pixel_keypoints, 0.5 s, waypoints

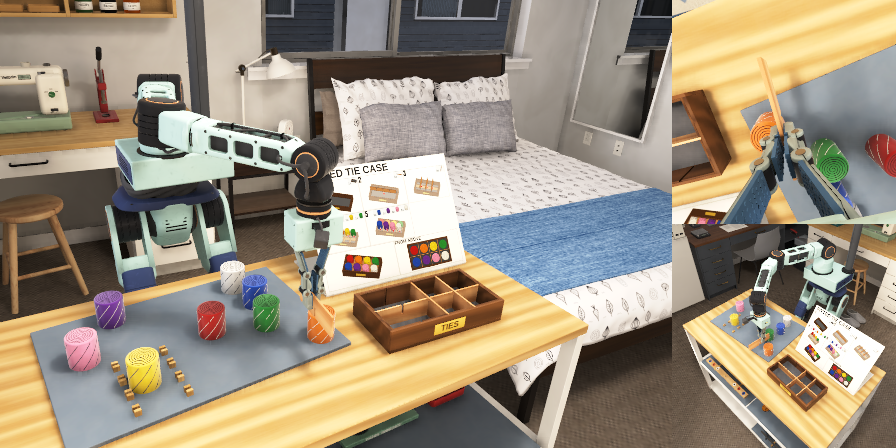R -47 143 1058, -4 91 42, -89 16 -43, 3. Base. Camera 1474, 4 -91 -42

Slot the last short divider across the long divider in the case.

R476526500479606499471609501 B500569500
